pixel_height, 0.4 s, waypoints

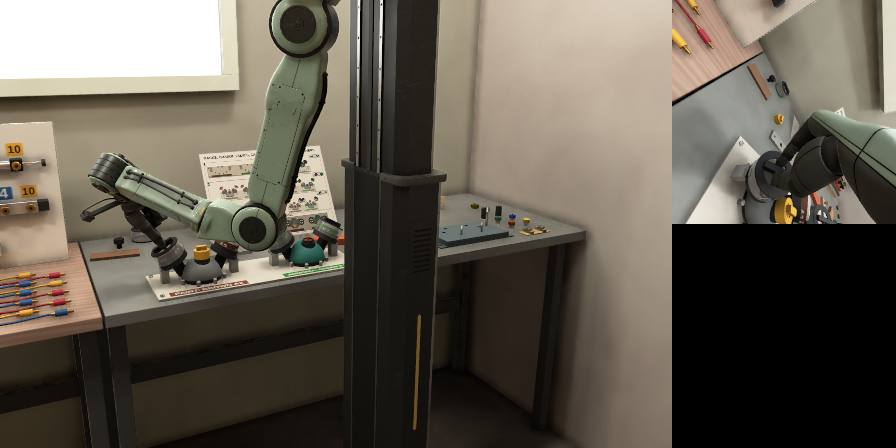R -439 454 1452, 45 87 22, -33 -7 94, 3, tips 19 40 150, 21 71 151, 8 54 76, -14 51 67. Base. Camera 568, 0 27 96, 100 0 0

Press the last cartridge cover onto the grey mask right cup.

R147234129501500500508t501494499i499507499m500496508r500498508 B500500500
